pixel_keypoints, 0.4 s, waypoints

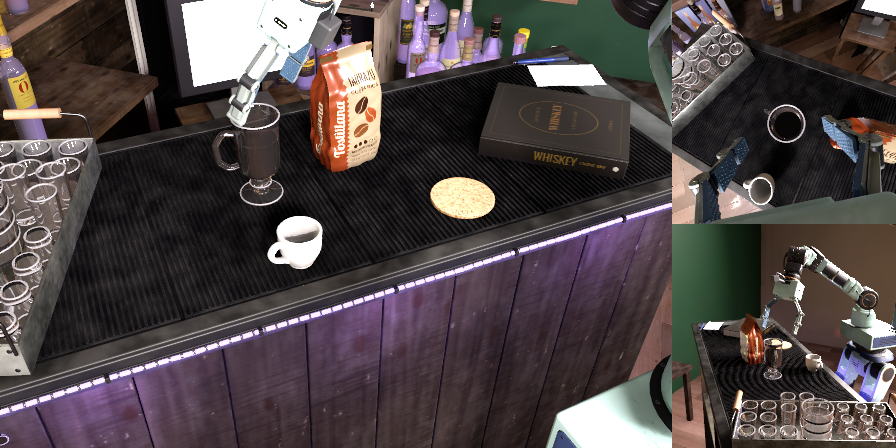R -100 -182 993, -37 56 74, 48 -57 67, 122. Camera 687, -1 -77 -64

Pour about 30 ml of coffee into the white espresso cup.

R448262549399379555442323535
